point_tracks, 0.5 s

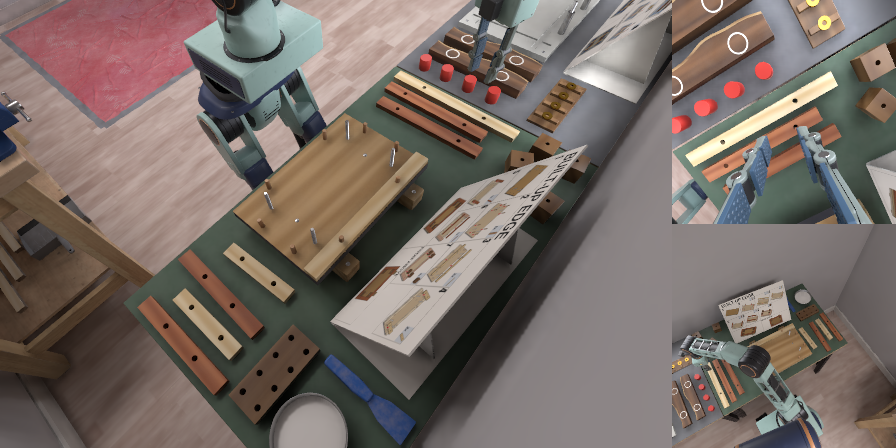R 323 -344 801, 6 48 87, 55 71 -43, 37. Base. Camera 706, -5 -49 -87
0: (501.2, 11.5, 0.696)
1: (473.5, 58.7, 0.813)
2: (492.5, 72.6, 0.788)
base: (0.000, 0.000, 0.000)

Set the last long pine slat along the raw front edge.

0: (490.3, 16.3, 0.722)
1: (469.0, 60.2, 0.841)
2: (479.1, 76.5, 0.813)
